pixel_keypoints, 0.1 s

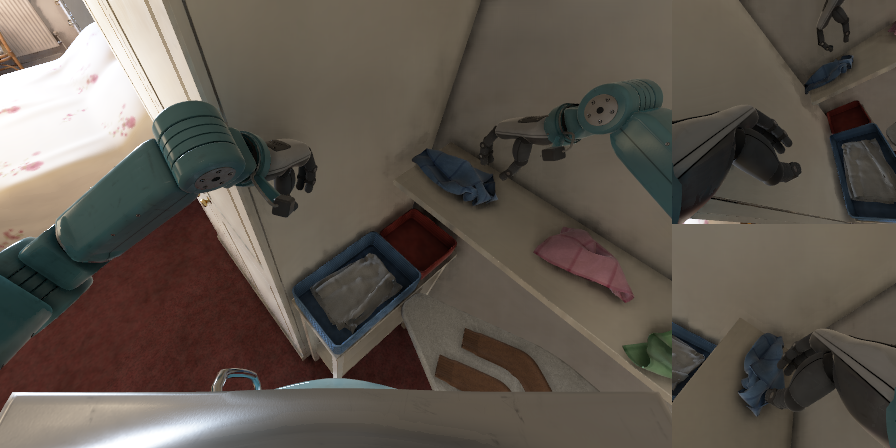R 334 -120 624, 1 58 82, -44 -73 53, 34, tips 15 22 124, 21 72 125, 4 71 125. L -62 -50 503, 7 52 85, -43 79 -45, 26, tips 15 -26 124, 21 -67 125, 4 -67 125. Base. Head 0 54. Camera 1717, 0 -58 -81

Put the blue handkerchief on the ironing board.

R681330501665418501642394502t500500500i500500500m500500500 L447374500455472497470438502t500500500i500500500m500499500 B500500500
